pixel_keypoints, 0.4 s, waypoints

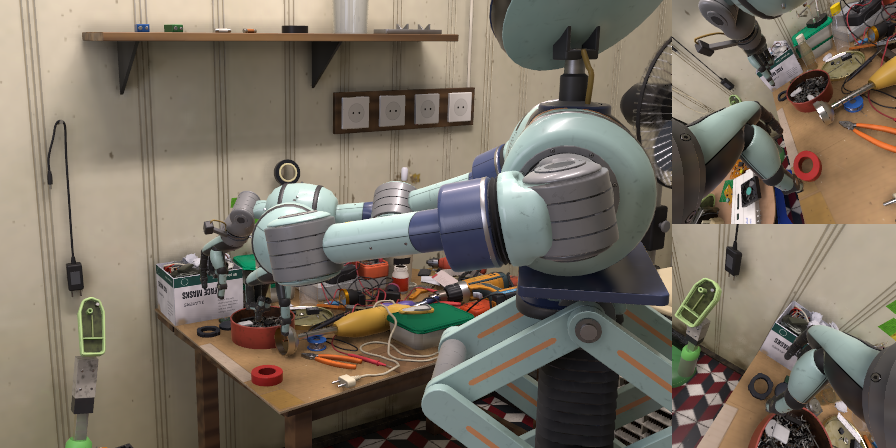R -273 142 1732, -8 98 17, -55 -19 81, 47, tips 15 4 124, 15 89 125, 6 44 74, -10 40 66. L -124 187 1495, -1 97 23, 61 18 -77, 54, tips 15 0 124, 15 -94 126, 6 -44 74, -10 -41 66. Camera 651, 0 -97 -23

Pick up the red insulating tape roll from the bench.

R381554511381637511370626507t500500500i500500500m500500501r500501500 L433603511443699512424683509t500500500i500500500m500500501r500500500
